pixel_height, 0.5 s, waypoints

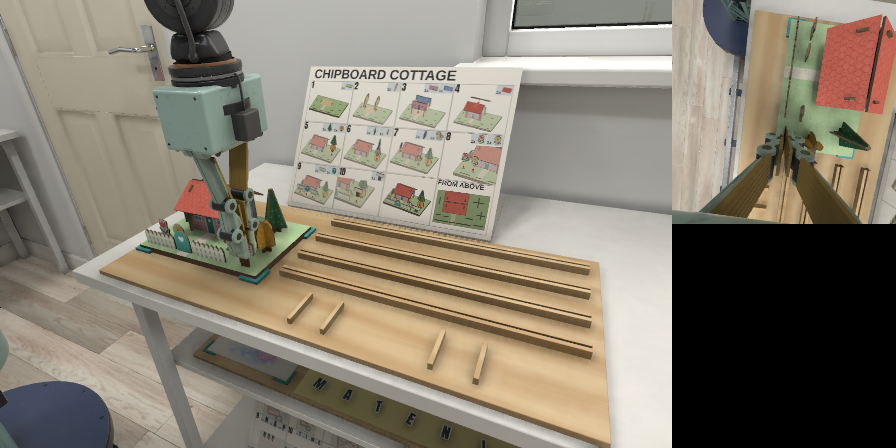R -167 317 547, 0 100 0, 46 0 89, 2. Base. Camera 382, -3 47 88, 100 6 0

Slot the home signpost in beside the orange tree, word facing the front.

R241245058499500500498 B500500500
